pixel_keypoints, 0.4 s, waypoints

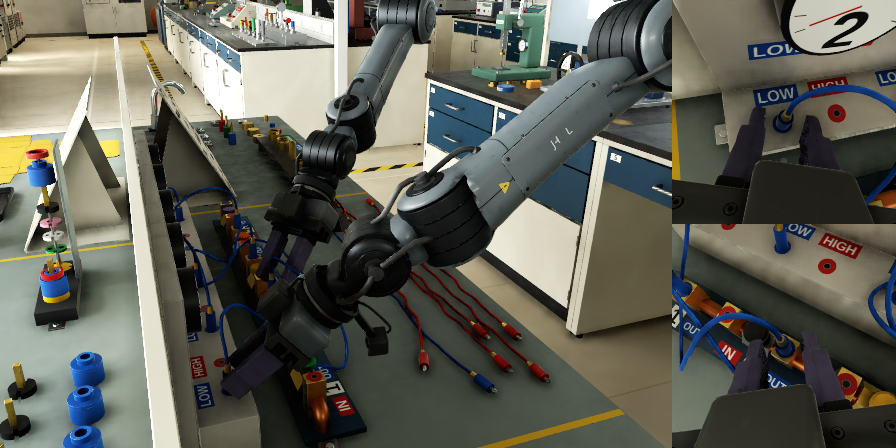R -87 75 895, -37 88 -29, -85 -20 48, 32. L -107 166 682, -71 65 28, 2 -38 92, 32. Base. Camera 493, 0 -92 -39

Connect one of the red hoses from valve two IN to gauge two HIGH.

R483402501477520538447508528 L553495468498614475484636472 B500500500
